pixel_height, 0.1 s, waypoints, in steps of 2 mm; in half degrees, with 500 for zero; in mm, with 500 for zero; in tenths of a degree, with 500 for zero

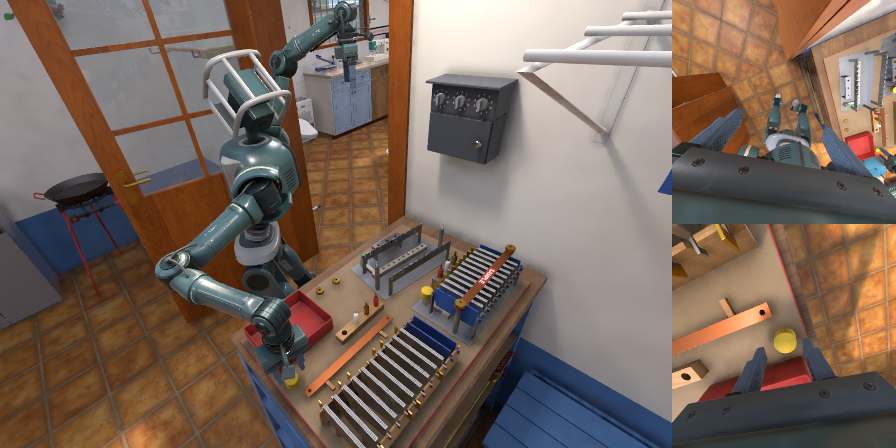R -177 722 428, 1 100 1, -82 1 -57, 50. L 29 235 1233, 0 100 0, 14 0 -99, 110. Base. Camera 1683, -5 57 82, 100 9 0

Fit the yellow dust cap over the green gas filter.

R290376470 L349080724 B499500500
